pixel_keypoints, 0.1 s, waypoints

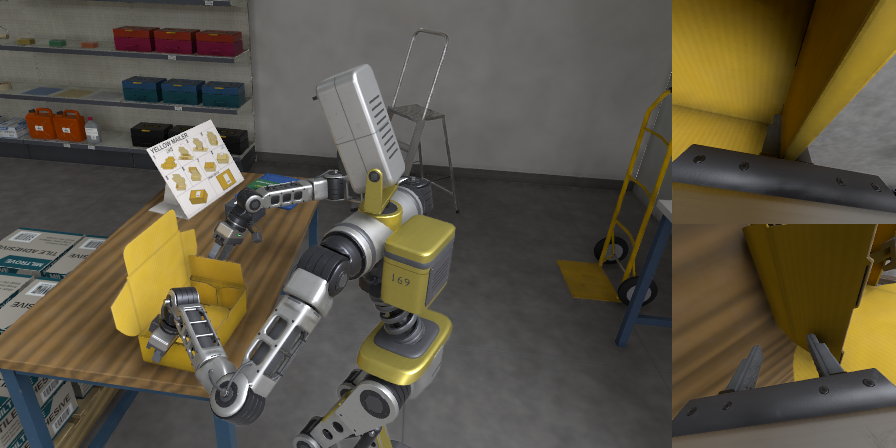R -353 111 1457, -51 86 9, -21 -3 -98, 62. L -441 326 1249, -44 73 52, -25 46 -85, 9. Base. Camera 1723, 3 -88 -48

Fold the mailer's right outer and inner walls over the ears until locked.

R390513468379558485365569486 L337652502321700504326691499 B500500500
